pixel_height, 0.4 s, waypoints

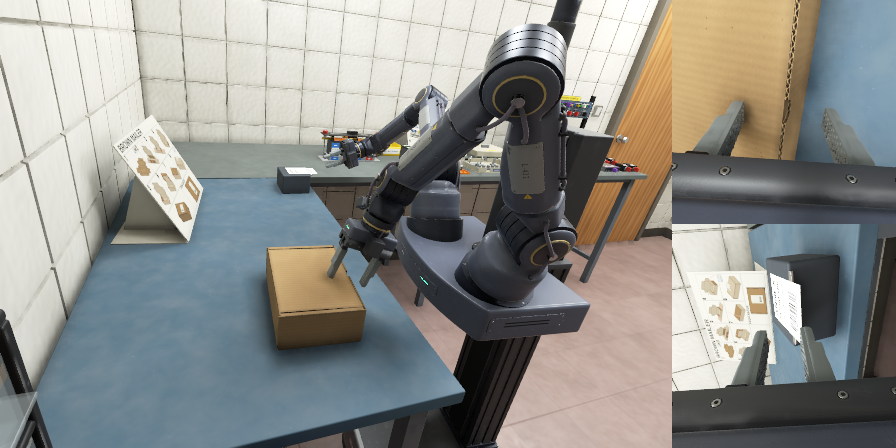R 7 401 1454, -89 34 -31, 32 94 11, 29. L 72 437 678, -34 94 -9, 91 35 24, 73. Base. Camera 516, 4 42 91, 99 -10 0

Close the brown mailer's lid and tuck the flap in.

R325164099500500500500 L348269095500500500499 B500500500
